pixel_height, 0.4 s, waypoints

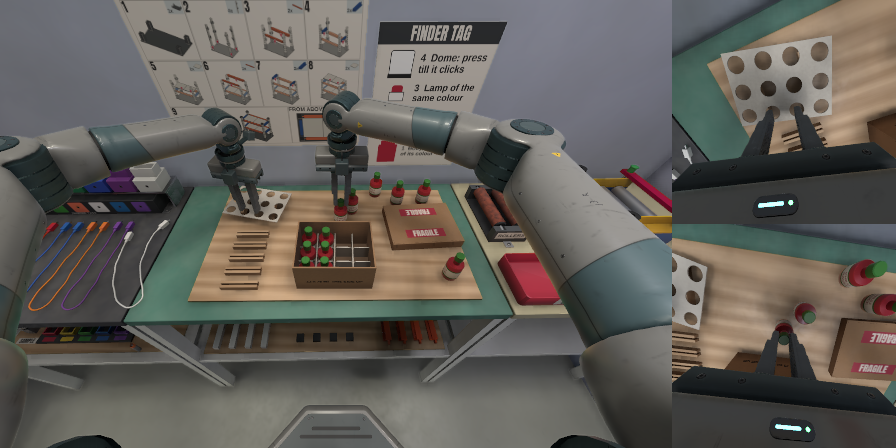R 15 512 554, 0 100 0, 100 0 0, 20. L -265 552 565, 0 100 1, 98 0 -22, 38. Base. Head 0 48. Camera 611, 0 74 67, 100 0 0

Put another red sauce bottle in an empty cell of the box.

R340192128499499500494 L248206059 B500500500 E501500
